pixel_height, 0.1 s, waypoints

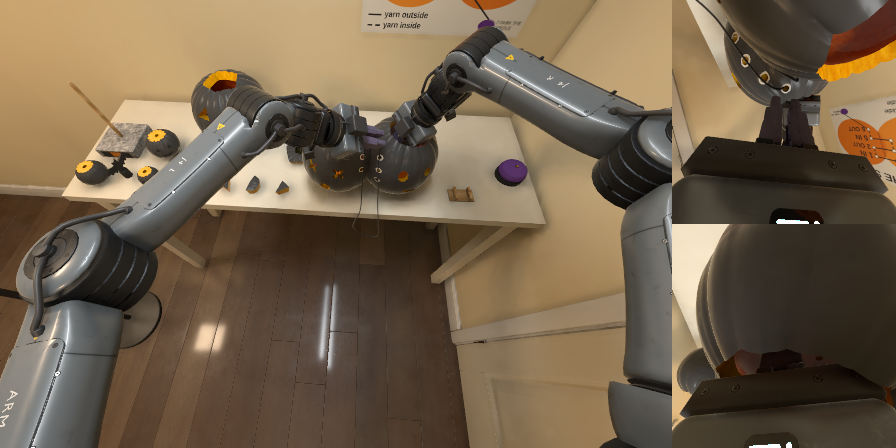R 146 523 500, -39 91 12, 49 31 -82, 2. L 92 433 439, 77 54 36, -12 -42 90, 12. Base. Camera 633, 0 89 46, 100 0 0

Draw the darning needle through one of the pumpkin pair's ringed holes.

R391146111502500498498 L376140200505497502504 B500499500
